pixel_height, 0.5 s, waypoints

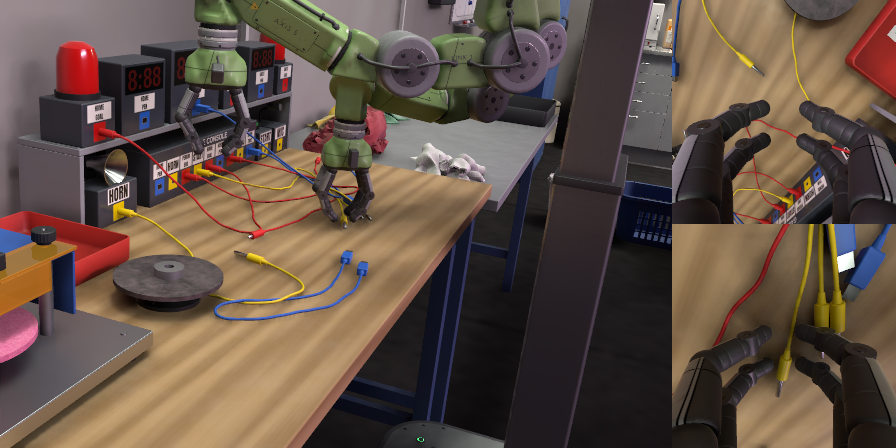R 51 445 1389, 0 100 2, 97 0 25, 21, tips 18 -19 147, 18 18 147, -18 19 147, -18 -19 146. L -168 281 1167, 0 100 0, -99 0 -14, 27, tips 19 22 147, 18 -21 146, -18 -21 146, -18 21 146. Base. Camera 461, 3 32 95, 100 -9 0

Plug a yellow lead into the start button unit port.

R341214008500511500484t500509498i500489498m500489497r500510497 L212143180500500500501t500500500i500499500m500500500r500500500 B500500500
